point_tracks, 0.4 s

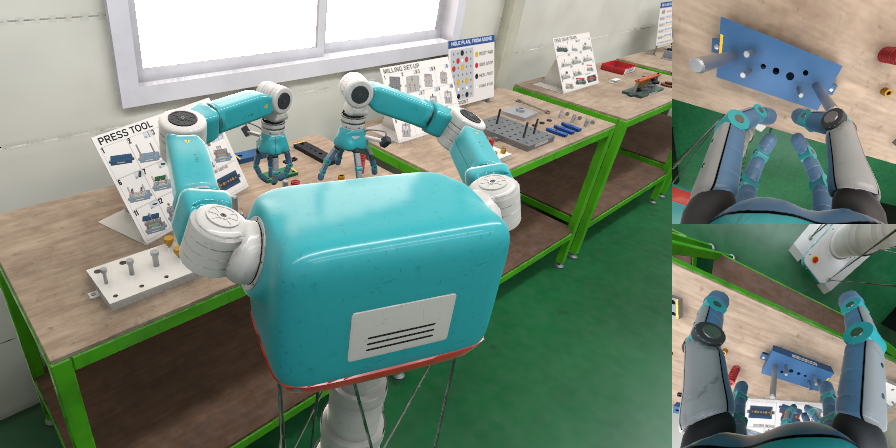R 31 -128 1300, -7 85 52, -93 13 -33, 126, tips 0 -73 123, 72 0 123, 0 72 123, -72 0 123. L -168 -125 1363, -7 86 51, -26 -51 82, 26, tips 0 19 123, 19 0 123, 0 -20 123, -20 0 123. Base. Camera 801, 7 -85 -53
0: (351.4, 127.4, 1.237)
1: (373.6, 169.7, 1.324)
2: (319.9, 175.2, 1.276)
3: (0.000, -0.073, 0.123)
4: (0.072, 0.000, 0.123)
5: (0.000, 0.072, 0.123)
6: (-0.072, 0.000, 0.123)
10: (272.2, 132.9, 1.302)
11: (270.2, 172.1, 1.382)
12: (273.0, 179.7, 1.344)
13: (0.000, 0.019, 0.123)
14: (0.019, 0.000, 0.123)
15: (0.000, -0.020, 0.123)
16: (-0.020, 0.000, 0.123)
base: (0.000, 0.000, 0.000)

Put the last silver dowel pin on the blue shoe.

0: (351.0, 127.3, 1.237)
1: (373.2, 169.6, 1.324)
2: (319.5, 175.2, 1.275)
10: (241.8, 143.6, 1.235)
11: (244.4, 184.0, 1.316)
12: (241.4, 192.5, 1.276)
13: (0.000, 0.020, 0.123)
14: (0.020, 0.000, 0.123)
15: (0.000, -0.021, 0.123)
